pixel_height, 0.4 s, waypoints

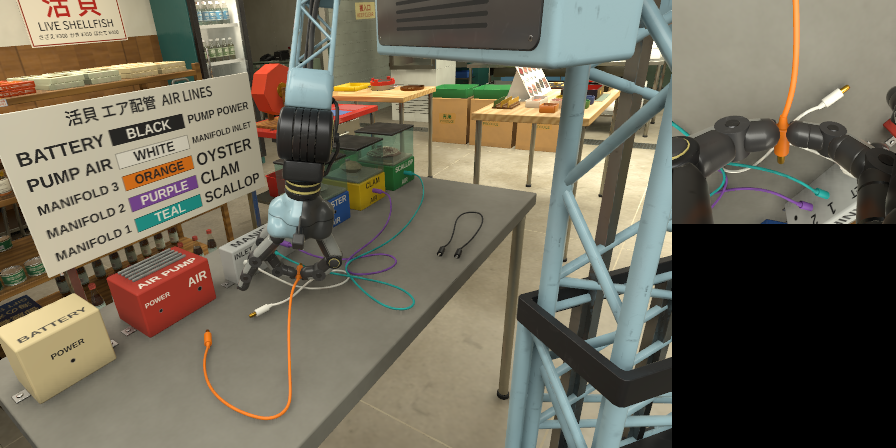R -107 423 718, -17 98 12, -98 -17 3, 5, tips 0 -16 157, 30 96 176, 0 12 159, -30 95 176. Base. Camera 517, -3 41 91, 100 8 0

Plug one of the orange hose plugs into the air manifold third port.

R335247104499464508495t500518489i500498501m500470479r500499500 B500500500
